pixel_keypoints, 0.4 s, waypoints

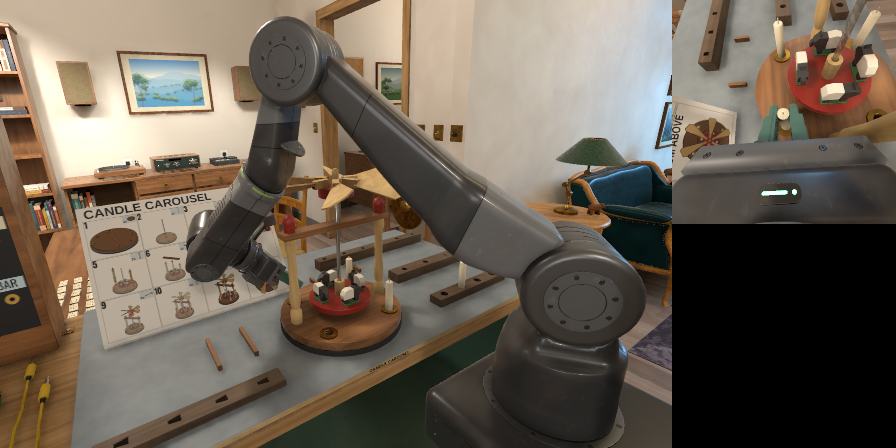R -94 130 807, 65 49 58, 54 24 -81, 15. Base. Camera 1319, -4 -95 -31

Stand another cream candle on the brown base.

R415549498452578505461590490 B500500500
